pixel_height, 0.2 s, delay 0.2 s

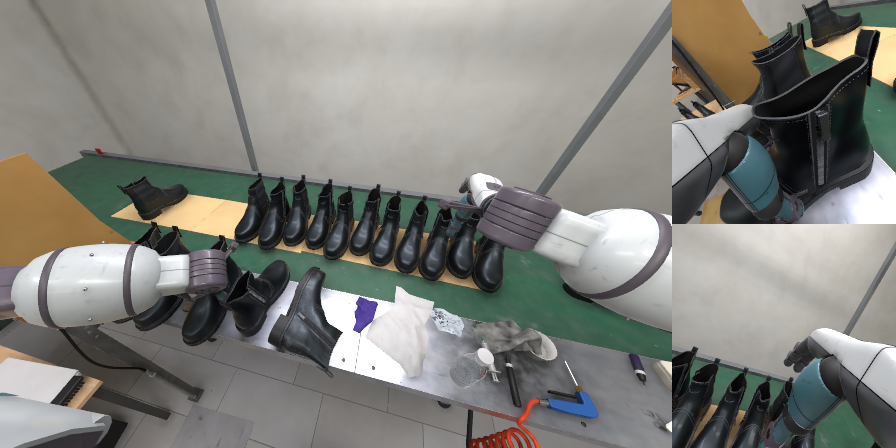R 329 369 469, 6 88 47, 46 -44 77, 112, tips 22 -8 154, 30 124 154, 6 125 154. L -396 633 368, 2 99 11, 98 0 -18, 70, tips 21 -8 153, 30 -97 155, 6 -99 155. Base. Head 8 42. Camera 694, 0 67 74, 100 0 0

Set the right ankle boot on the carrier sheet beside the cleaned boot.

R459208325500500500501t500500500i500500500m500500500 L206292078500500500481t502462495i499524495m500515497 B500500500 E500500
